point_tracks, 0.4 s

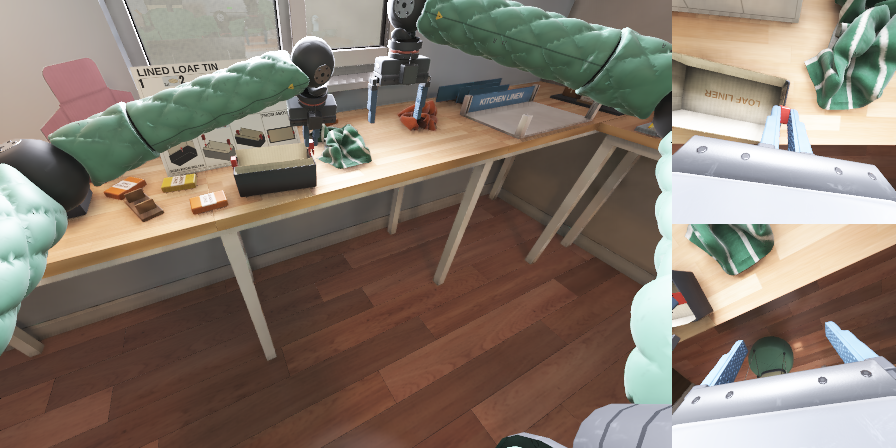R 143 -264 654, 0 77 64, 97 -16 20, 109. L -67 -223 721, -10 48 87, 97 -17 20, 11. Base. Camera 410, 0 -76 -64
0: (402.0, 56.8, 0.577)
1: (368.9, 116.5, 0.641)
2: (418.1, 112.1, 0.667)
10: (310.8, 100.5, 0.617)
11: (315.7, 139.2, 0.724)
12: (304.1, 140.4, 0.718)
base: (0.000, 0.000, 0.000)

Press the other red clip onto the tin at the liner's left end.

10: (311.1, 107.4, 0.626)
11: (313.7, 144.8, 0.733)
12: (306.5, 145.6, 0.729)
